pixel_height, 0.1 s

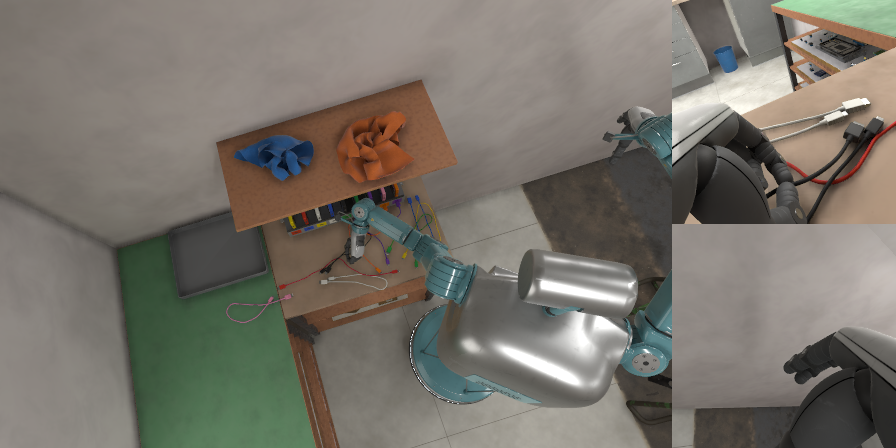R 597 999 543, 0 100 0, 39 0 92, 96, tips 15 -12 123, 21 106 124, 4 106 125. L -106 1637 442, -43 90 -10, -24 -1 97, 0, tips 18 -39 106, 20 -52 108, 6 -43 70. Base. Camera 1653, -9 94 33, 100 9 0

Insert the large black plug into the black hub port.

R618139654 L346250035499531504500t500496498i500505497m500500497 B500500500
